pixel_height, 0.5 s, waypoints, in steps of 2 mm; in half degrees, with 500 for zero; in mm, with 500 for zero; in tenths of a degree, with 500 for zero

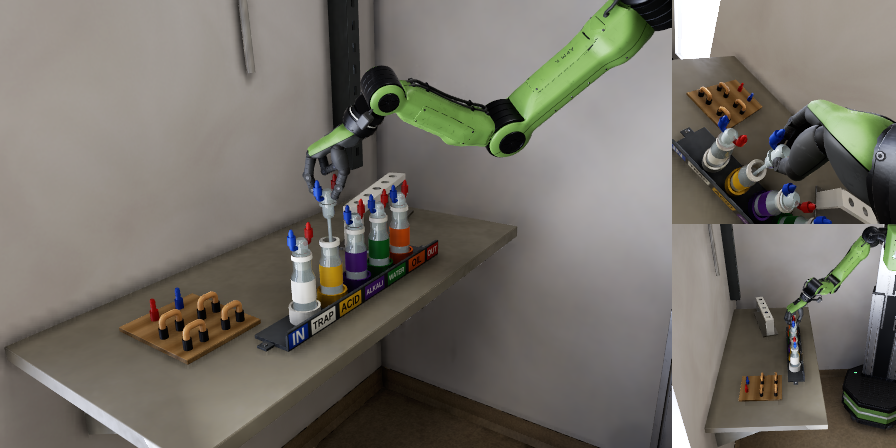R -29 321 1100, -2 100 4, -92 -3 40, 17, tips 17 33 123, 24 64 125, 6 66 125, -10 43 55. Base. Camera 1344, -1 33 94, 100 4 0

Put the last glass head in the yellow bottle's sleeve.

R328217486500493500485t502524490i498487496m500487495r500500500 B500500500
